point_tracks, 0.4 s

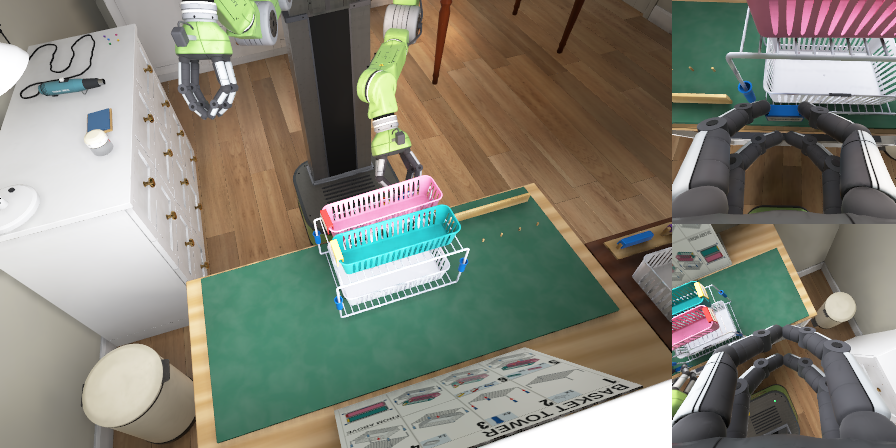R -235 -214 756, 0 93 38, -99 -5 12, 0, tips 19 -8 146, 18 5 146, -18 5 146, -18 -8 146. L 162 -84 992, 26 95 16, -96 28 -11, 29, tips 18 22 147, 18 -23 147, -18 -8 143, -18 9 143. Base. Camera 870, -8 -59 -80
0: (201.8, 39.4, 0.711)
1: (215.0, 109.5, 0.755)
2: (204.9, 109.3, 0.757)
3: (0.019, -0.008, 0.146)
4: (0.018, 0.005, 0.146)
5: (-0.018, 0.005, 0.146)
6: (-0.018, -0.008, 0.146)
10: (388.9, 141.0, 0.973)
11: (391.2, 191.5, 0.989)
12: (409.6, 186.3, 0.994)
13: (0.018, 0.022, 0.147)
14: (0.018, -0.023, 0.147)
15: (-0.018, -0.008, 0.143)
16: (-0.018, 0.009, 0.143)
base: (0.000, 0.000, 0.000)

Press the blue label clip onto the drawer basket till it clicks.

0: (201.3, 39.7, 0.711)
1: (214.8, 109.7, 0.755)
2: (204.5, 109.6, 0.758)
3: (0.019, -0.005, 0.145)
4: (0.018, 0.002, 0.145)
5: (-0.018, 0.002, 0.144)
6: (-0.018, -0.004, 0.144)
10: (362.9, 162.6, 0.945)
11: (368.7, 213.3, 0.962)
12: (381.9, 209.5, 0.966)
13: (0.018, 0.002, 0.139)
14: (0.018, 0.005, 0.135)
15: (-0.018, 0.005, 0.136)
16: (-0.018, -0.004, 0.136)
